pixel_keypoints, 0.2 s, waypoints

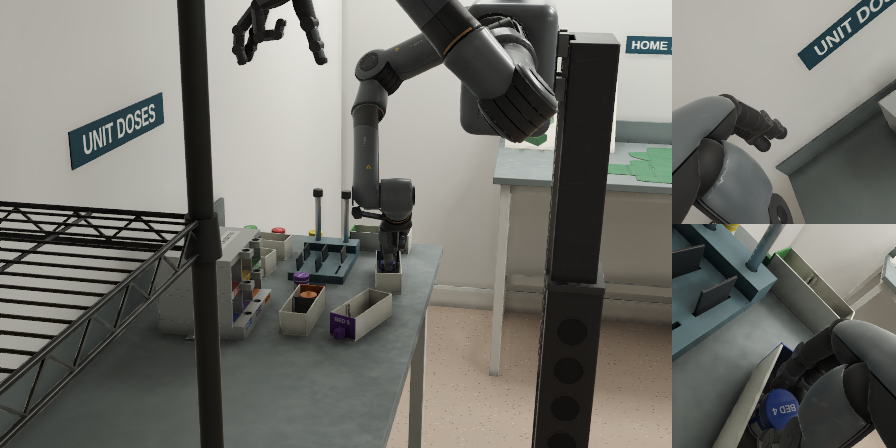R 121 90 2063, 0 95 31, 5 -31 95, 30, tips 16 22 123, 25 68 125, 6 67 124, -14 43 56. L -82 -256 1356, 0 95 31, 98 7 -20, 96, tips 17 13 122, 29 -106 123, 6 -107 125, -13 -40 67. Base. Camera 771, 0 -95 -31

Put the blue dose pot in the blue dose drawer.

R552483500551563498551550502t500496500i500504500m500504500r500500500 L444134500t500500500r500500500 B500500500
